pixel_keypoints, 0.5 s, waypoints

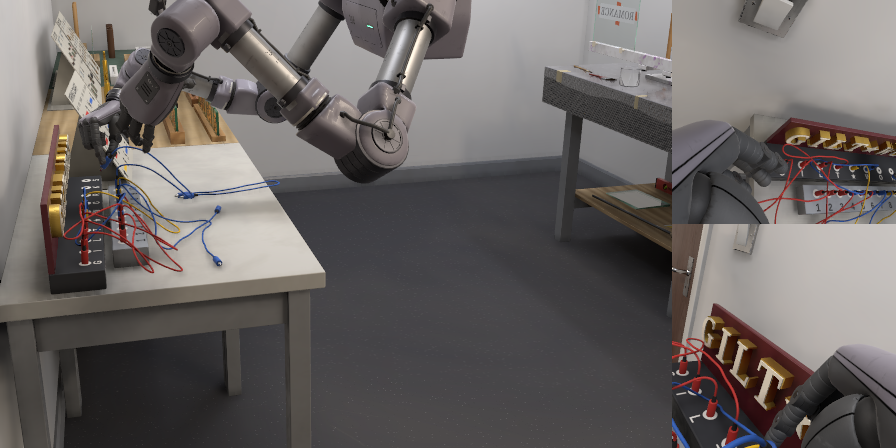R -499 -141 1833, 8 99 -10, -63 -2 -78, 0, tips 12 36 125, 21 57 126, 5 44 65, -12 42 58, -28 39 52. L -284 -192 1365, 9 13 99, 81 -58 0, 96, tips 15 12 123, 26 -105 124, 5 -106 125, -16 -106 122, -40 -102 103. Base. Camera 648, 0 -94 -34

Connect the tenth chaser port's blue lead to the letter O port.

R259325530263402521254401526t502508498i500491497m500500500r500500500l500500500 L299288500m500500500 B500500500
